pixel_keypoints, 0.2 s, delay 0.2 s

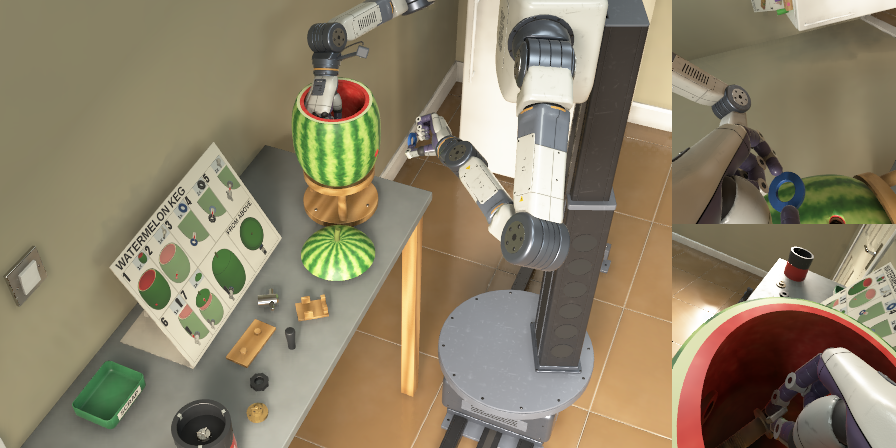R 3 -214 2148, 32 75 58, -49 66 -58, 0, tips 13 40 123, 25 50 125, 6 45 63, -10 43 55, -22 42 50. L 172 -193 2099, -78 2 63, -41 75 -53, 19, tips 17 -22 107, 17 -70 108, 6 -44 67, -10 -41 60, -21 -40 54. Base. Camera 1593, -5 -71 -70

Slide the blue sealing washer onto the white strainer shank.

R484298501502359500498366500t504514495i495487494m500499500r500499500l500500500 L617368501571379502574368499t500498499i501504499m500500500r500500500l501500499 B500500500
